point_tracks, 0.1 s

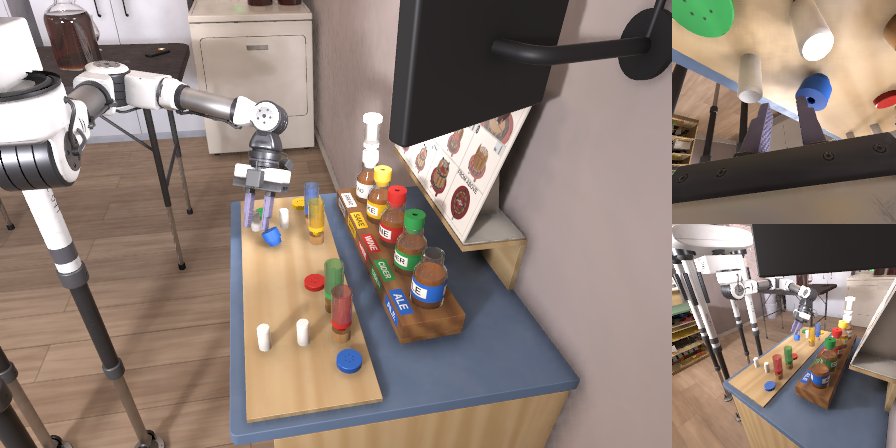R -171 -2 994, -14 99 9, 95 16 -26, 29. Base. Camera 606, 1 -83 -56
0: (262.5, 166.5, 0.983)
1: (245.0, 220.3, 1.000)
2: (265.8, 224.1, 0.988)
base: (0.000, 0.000, 0.000)

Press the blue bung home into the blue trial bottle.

0: (262.9, 167.5, 0.983)
1: (245.1, 221.3, 1.001)
2: (266.1, 225.1, 0.988)
